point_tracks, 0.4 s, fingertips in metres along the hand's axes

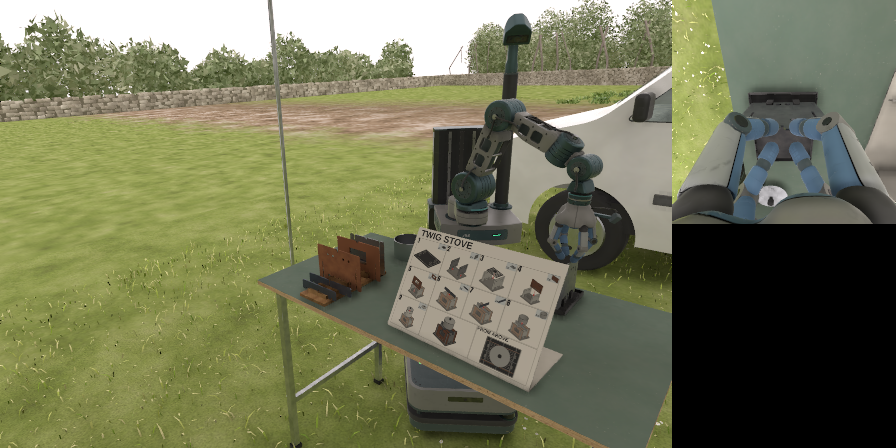R 694 89 1292, 3 94 34, -100 2 2, 28, tips 0 -23 157, 23 0 157, 0 24 158, -23 0 157. Base. Camera 1479, -5 -95 -32
0: (575.5, 214.7, 1.251)
1: (577.1, 252.8, 1.292)
2: (560.9, 253.1, 1.293)
3 thumb: (0.000, -0.023, 0.157)
4 index: (0.023, 0.000, 0.157)
5 middle: (0.000, 0.024, 0.158)
6 ring: (-0.023, 0.000, 0.157)
base: (0.000, 0.000, 0.000)

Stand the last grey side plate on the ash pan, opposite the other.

0: (543.2, 206.4, 1.261)
1: (546.0, 245.1, 1.297)
2: (529.5, 244.4, 1.306)
5 middle: (0.000, 0.023, 0.157)
6 ring: (-0.023, 0.000, 0.158)
